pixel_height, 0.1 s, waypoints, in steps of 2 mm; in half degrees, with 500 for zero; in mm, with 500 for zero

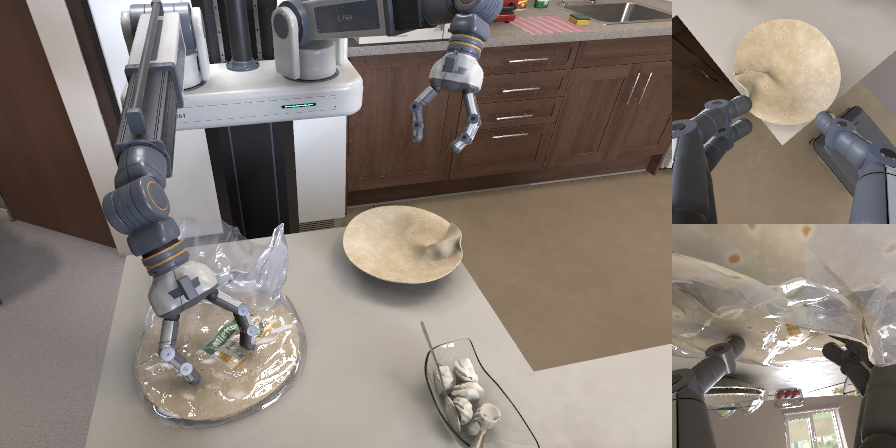R -170 560 427, 42 82 -40, 76 -7 65, 70, tips 0 -44 145, 12 44 146, -12 43 147. L 185 382 771, -26 85 -46, -87 0 49, 56, tips 0 37 146, 12 -36 147, -12 -37 147. Camera 1496, 0 60 80, 100 0 0

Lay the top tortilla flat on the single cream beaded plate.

R219356467500500500501t500500500i500499500m500500500 L437137557501501500499t500500500i500500500m500500500
